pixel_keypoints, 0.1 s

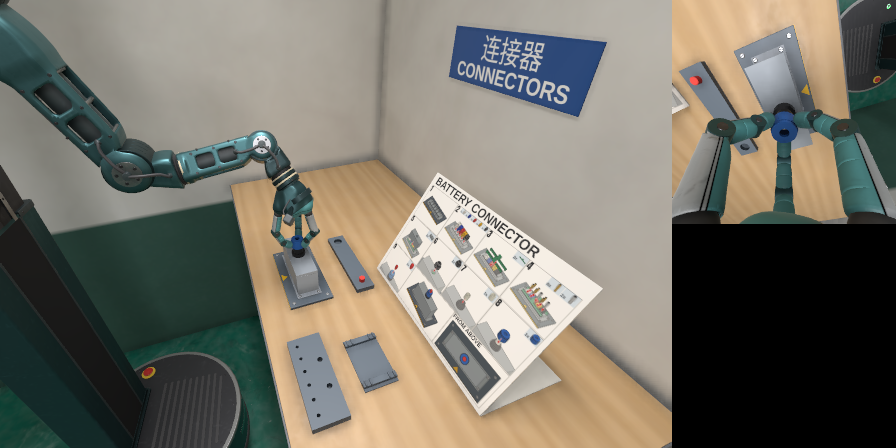R -97 40 852, 2 83 56, -87 -26 42, 27, tips 0 -21 152, 19 11 151, -19 11 152. Base. Camera 1432, -2 -83 -56

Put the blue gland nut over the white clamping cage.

R456462502466526506455521498t500509496i485493492m515492492 B500500500
